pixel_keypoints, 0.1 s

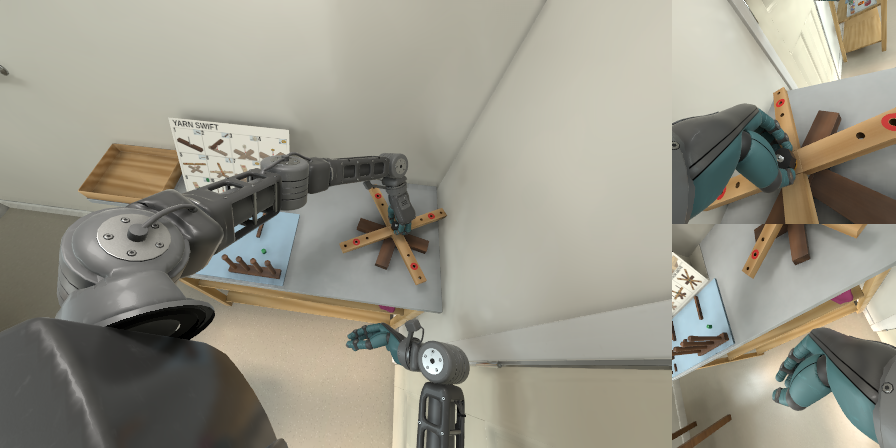R 41 289 647, -94 26 24, 22 -11 97, 10, tips 15 34 125, 21 59 125, 4 59 125, -12 60 122. L 201 5 894, -1 46 89, -51 -77 40, 24, tips 14 -30 123, 24 -67 125, 7 -70 125, -10 -43 56. Base. Head 61 62. Camera 879, 0 -47 -88

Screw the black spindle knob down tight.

R563661500t500500499i500500500m500500500r500500500 L562473501552496498556505504t501477492i498510497m500512496r500500500 B500500500 E500500
